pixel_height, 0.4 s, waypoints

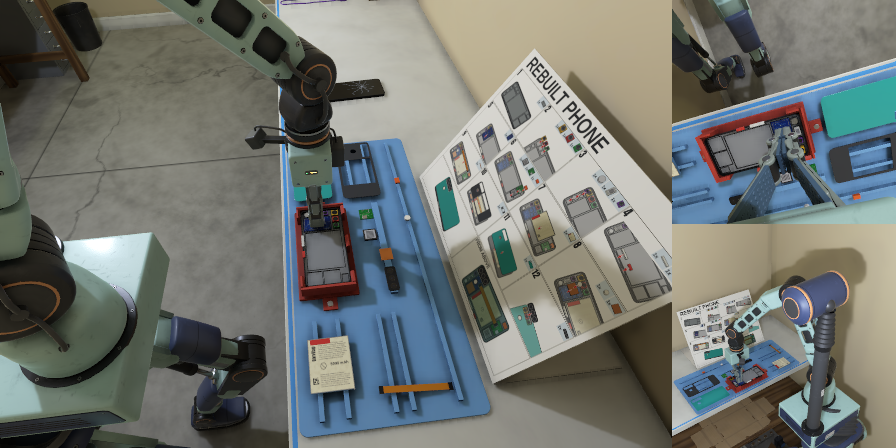R -52 538 456, -1 100 -1, -9 1 100, 0. Camera 578, -2 78 63, 100 3 0

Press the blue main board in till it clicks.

R316222023501498500501
